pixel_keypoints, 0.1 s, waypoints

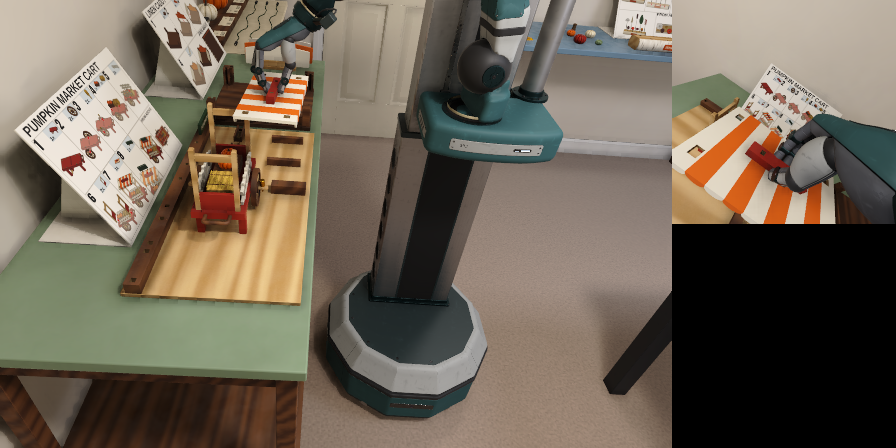R -127 -284 970, -9 85 51, -99 -10 0, 11, tips 15 34 125, 22 60 126, 4 60 125. Base. Camera 1501, 8 -77 -63

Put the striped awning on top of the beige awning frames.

R421204484425298485416297485t502517494i499490497m501492496 B501500499
